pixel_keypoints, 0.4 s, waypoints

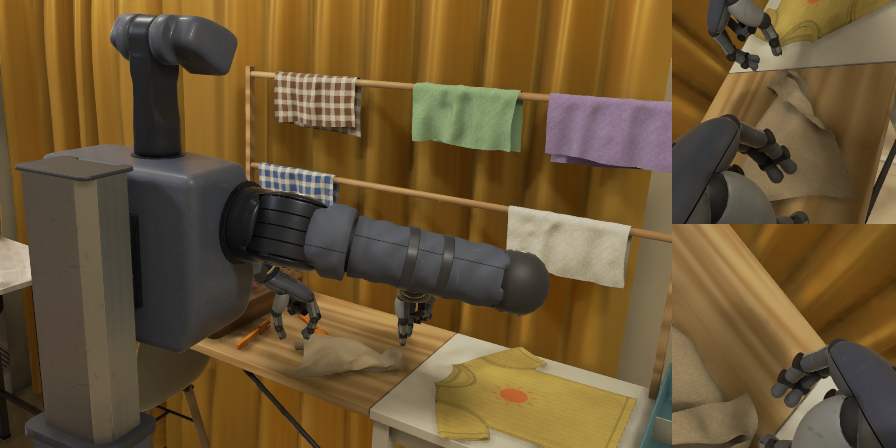R 144 233 1389, -5 96 29, 19 -27 94, 32, tips 15 24 124, 24 71 126, 6 70 125, -10 40 66, -22 39 60. L -86 224 1363, -4 96 28, -97 3 -25, 33, tips 15 -23 125, 23 -71 126, 6 -71 125, -10 -40 66, -21 -39 59. Base. Camera 680, 4 -96 -28

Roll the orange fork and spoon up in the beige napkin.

R567580505563667502565650506t500500500i500500499m500501500r500500500l500500500 L459579500443661499471658501t500500500i500500500m500500500r500500499l500500499 B500500500
